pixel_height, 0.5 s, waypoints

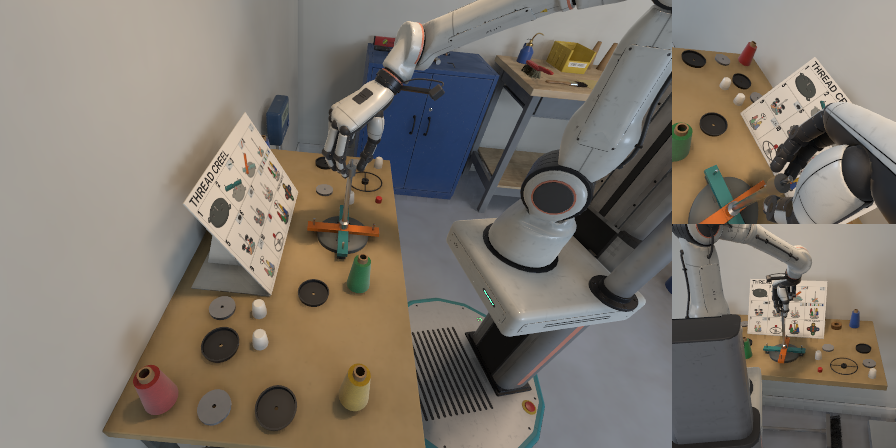R 73 429 698, -1 100 1, -88 0 -47, 30, tips 22 41 177, 34 92 178, 8 92 179, -14 57 94, -31 56 85. Base. Camera 666, 5 66 75, 100 -8 0

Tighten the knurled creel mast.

R351166235499401499501t500500500m500500500l500500500 B500500500
